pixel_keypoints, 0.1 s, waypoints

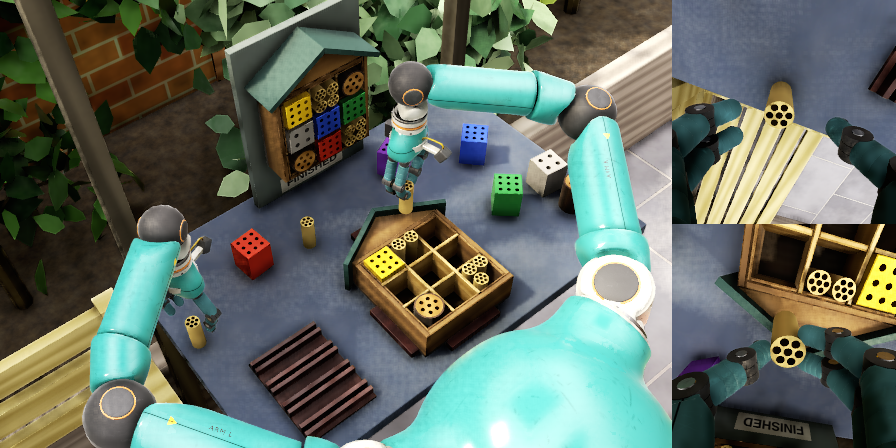R 131 -74 1438, 5 65 76, -59 63 -50, 17, tips 0 -17 145, 12 18 146, -12 17 146. L -251 157 1358, 4 64 77, 84 40 -38, 63, tips 0 41 145, 12 -39 146, -12 -39 146. Base. Camera 1222, -5 -64 -76

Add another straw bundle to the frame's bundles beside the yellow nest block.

R583407471585472470577485475t500511496i500493498m500492497 L341572500374650499336616500t500500500i500501500m500501500 B500500500
